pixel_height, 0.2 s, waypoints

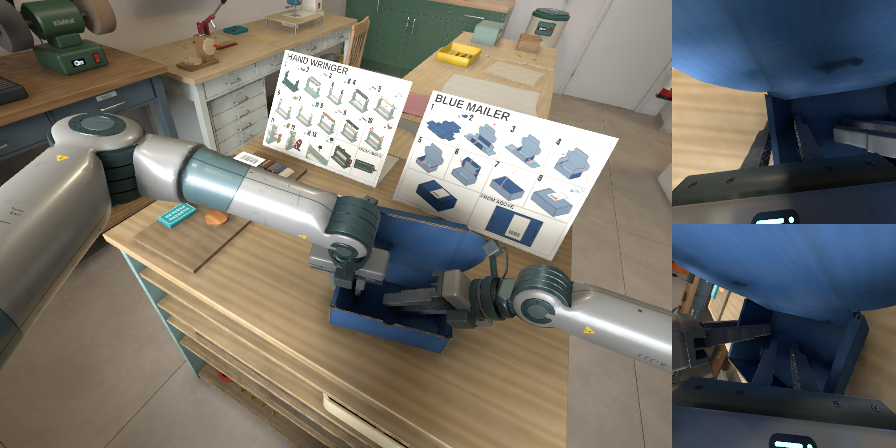R 151 549 355, -65 67 35, 72 69 0, 24. L 59 557 399, 7 95 30, 97 0 -25, 36. Base. Camera 576, 4 69 72, 100 -6 0

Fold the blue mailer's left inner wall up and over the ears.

R393306016499500499503 L341281025500500500490 B500500500
